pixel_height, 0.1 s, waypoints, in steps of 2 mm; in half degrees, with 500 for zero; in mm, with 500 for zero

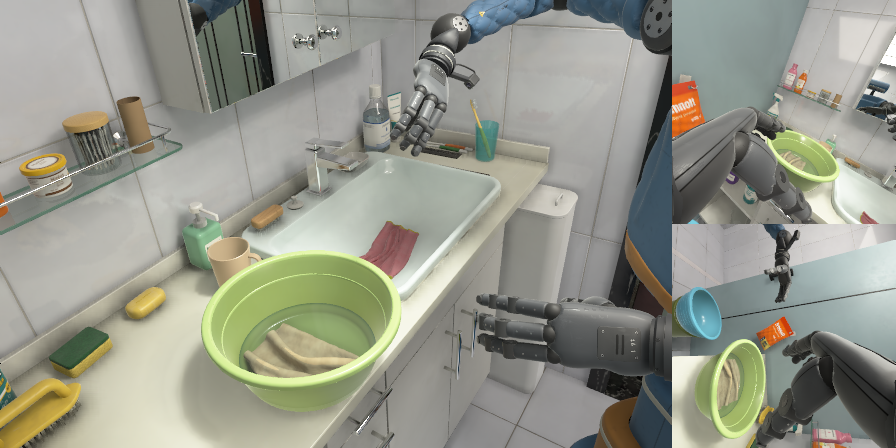R 91 361 855, -64 75 -19, 9 -17 -98, 96, tips 17 -13 122, 29 106 123, 6 107 125, -18 107 121. L 198 434 477, -34 45 83, 94 23 26, 96, tips 17 13 122, 29 -106 124, 6 -107 125, -18 -107 121. Camera 1533, -4 53 85, 100 8 0

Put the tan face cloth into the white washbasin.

R350140591415559474500i500500500 L529307550500500500500
